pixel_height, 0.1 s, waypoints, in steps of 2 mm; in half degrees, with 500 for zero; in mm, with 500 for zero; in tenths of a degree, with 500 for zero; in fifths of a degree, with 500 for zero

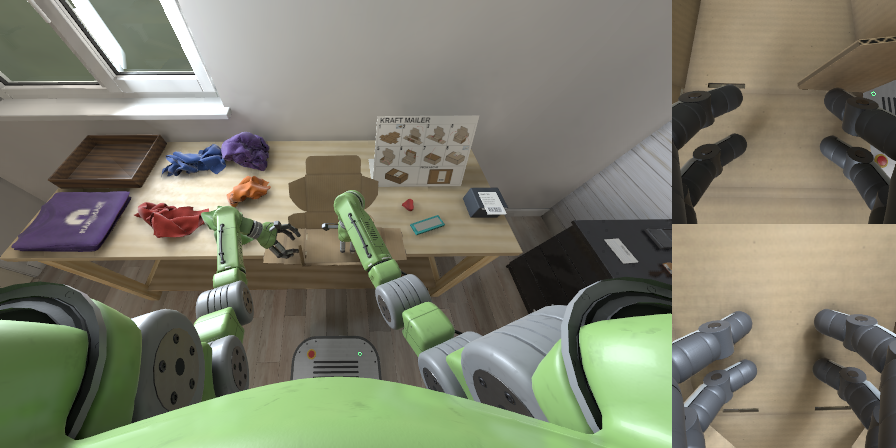R 42 791 406, 0 100 0, -2 0 100, 39, tips 18 -27 147, 18 27 146, -18 28 147, -18 -28 146. L -162 774 393, 71 71 2, 2 0 -100, 51, tips 18 33 146, 18 -34 147, -18 -34 147, -18 34 147. Base. Head 0 58. Camera 1608, 0 85 53, 100 0 0

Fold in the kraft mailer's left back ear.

R346244404500500500505t499499501i500505501m500502501r500500500 L279233417500490500501t500501501i500500500m500500500r500499500 B500500500
